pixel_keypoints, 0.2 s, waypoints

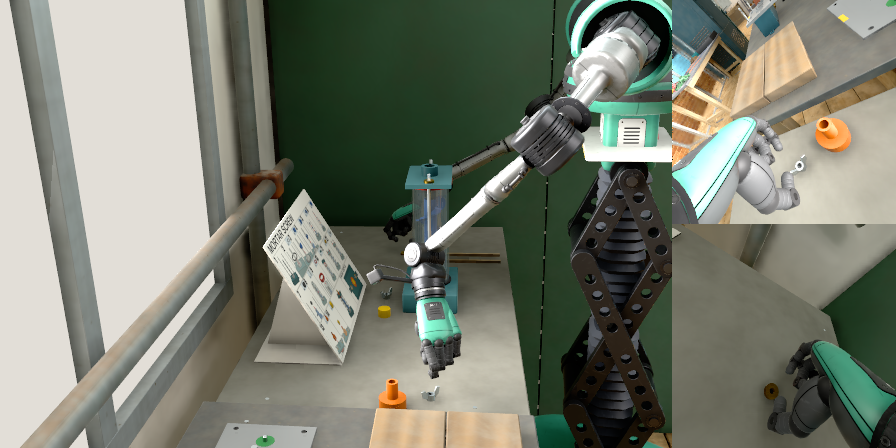R 196 57 2201, 5 95 32, -87 -12 47, 20, tips 17 23 106, 17 72 107, 6 43 74, -10 40 66, -21 39 60. L 178 280 1455, 5 94 33, -11 -32 94, 19, tips 17 -23 106, 17 -70 108, 7 -44 74, -10 -40 66, -22 -39 60. Base. Camera 795, -5 -95 -32

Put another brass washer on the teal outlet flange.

R566469500574530499559527501t500500500i500500500m500500500r499500500l500499500 L592640500590719498594732501m500500500r500500500l500500499 B500500500
